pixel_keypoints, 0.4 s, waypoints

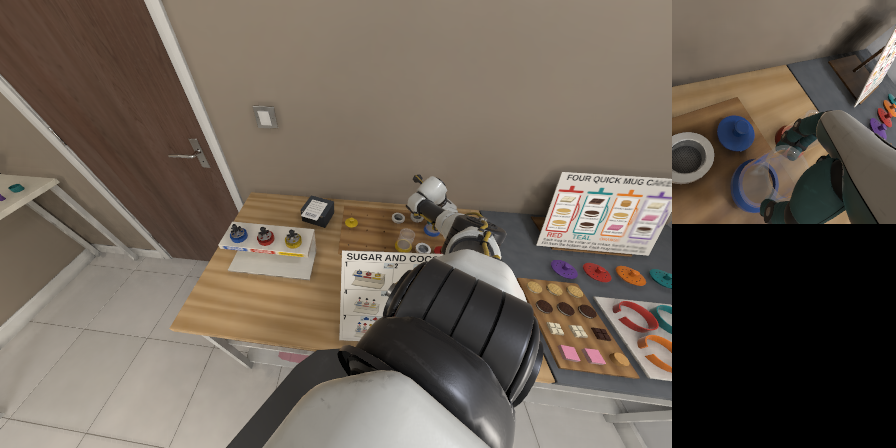R 414 -19 923, 0 68 73, 94 -26 23, 51, tips 15 14 124, 24 79 125, 6 80 125, -10 40 59, -21 40 54. Base. Head -49 47. Camera 757, 0 -68 -73

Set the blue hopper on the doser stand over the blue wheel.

R592438484579477483588470488t501515498i499493499m500492499r500501497l500501498 B500500500
